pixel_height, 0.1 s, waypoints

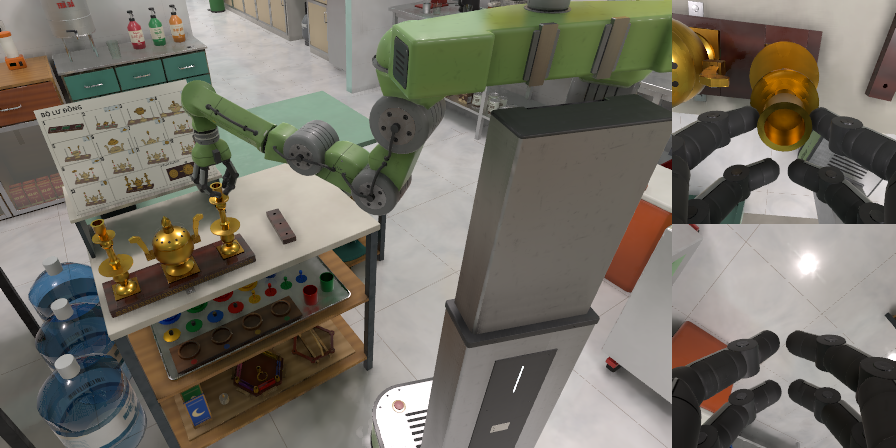R 713 695 1199, 6 97 24, -97 0 23, 3, tips 19 -10 146, 18 10 146, -18 10 147, -18 -10 147. L -331 650 1007, 0 100 0, 81 0 59, 30, tips 19 23 146, 18 -23 146, -18 -10 143, -18 11 143. Base. Camera 901, -2 61 79, 100 3 0

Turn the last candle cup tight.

R575159206500500500501t500500500i500500500m500500500r500500500 L218189251500500500508t500505500i500497500m500486503r500513503
